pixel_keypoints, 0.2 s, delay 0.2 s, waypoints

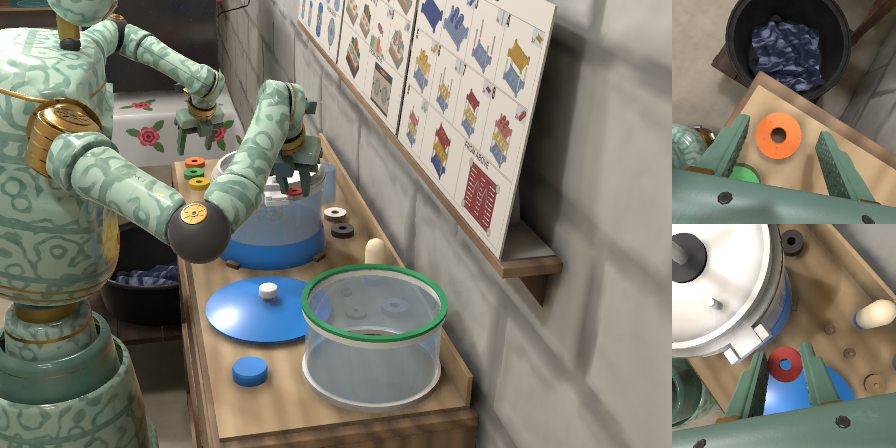R -76 -68 1603, 8 63 77, 97 12 -20, 31. L -359 -195 2191, -24 66 71, 84 -22 49, 64. Base. Camera 848, 2 -90 -44

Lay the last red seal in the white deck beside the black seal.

R443360513436426511460428516 L365331500 B500500500
